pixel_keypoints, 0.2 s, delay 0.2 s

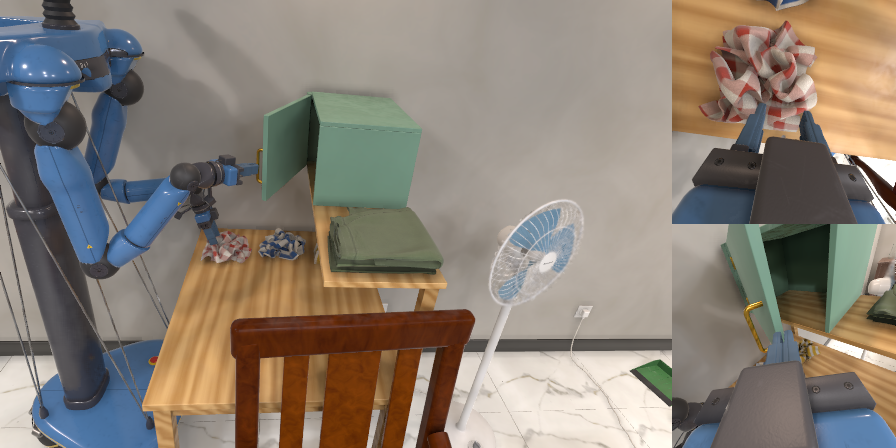R -248 -165 1243, 62 -20 76, 76 38 -53, 3. L -465 51 1598, 21 84 49, 11 48 -87, 50. Base. Camera 932, 10 -87 -47

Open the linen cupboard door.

R416418490436405499440407505 L367478500377526500380512500 B500500500
